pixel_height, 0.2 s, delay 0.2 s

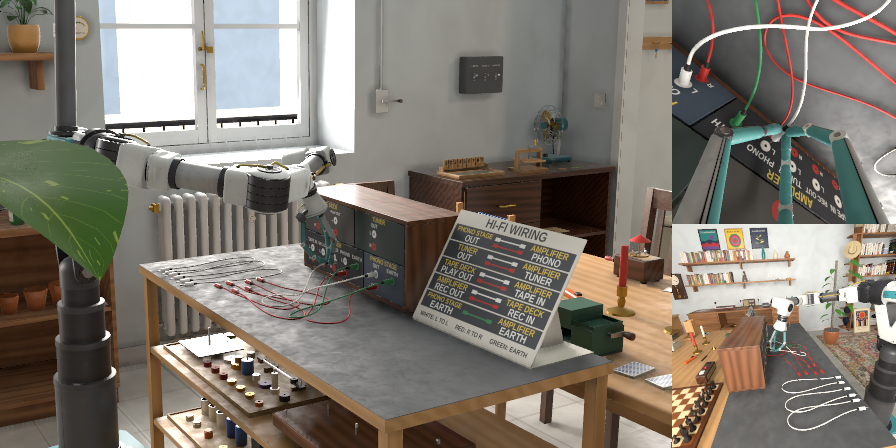R -24 616 2482, 27 95 15, -64 6 76, 5, tips 0 -11 198, 4 6 197, -5 6 198. Base. Camera 700, 0 20 98, 100 0 0

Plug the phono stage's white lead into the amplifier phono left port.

R333259085496502507520t500523491i478483489m524482487 B500500500
